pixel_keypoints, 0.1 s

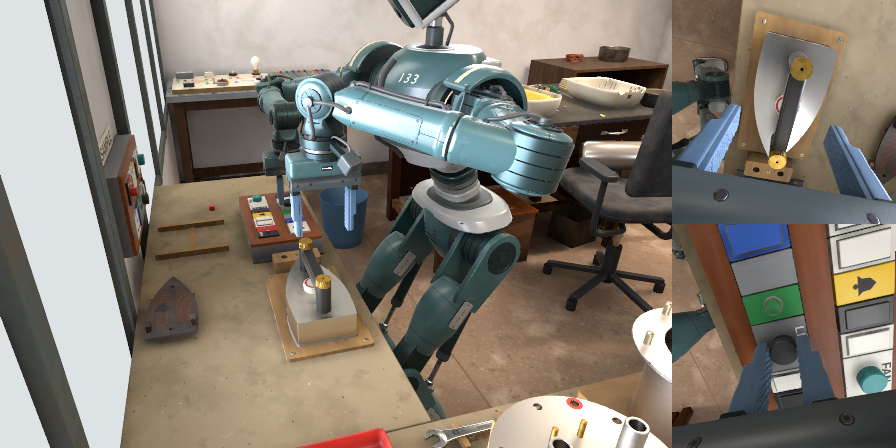R -120 -63 1240, -1 90 44, -96 11 -25, 23. L -20 1 813, 0 90 44, -96 12 -23, 75. Base. Camera 560, 0 -89 -45

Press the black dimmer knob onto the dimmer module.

R450401505458467504444470506 L485396500459505500515495500 B500500500
